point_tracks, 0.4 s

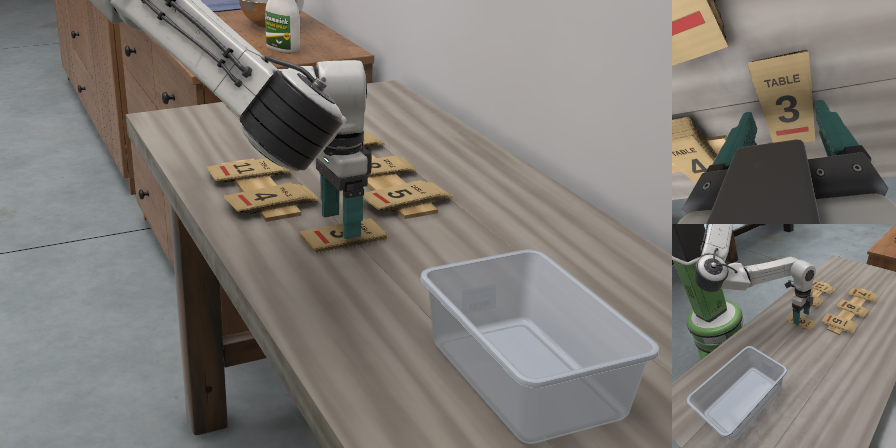R 8 -8 1537, 0 90 44, 40 40 -82, 76. Base. Camera 1498, 0 -90 -44
0: (340.5, 148.9, 1.485)
1: (328.5, 206.6, 1.577)
2: (352.2, 230.4, 1.498)
base: (0.000, 0.000, 0.000)

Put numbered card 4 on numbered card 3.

0: (307.7, 127.7, 1.519)
1: (297.2, 185.5, 1.611)
2: (320.3, 207.4, 1.533)
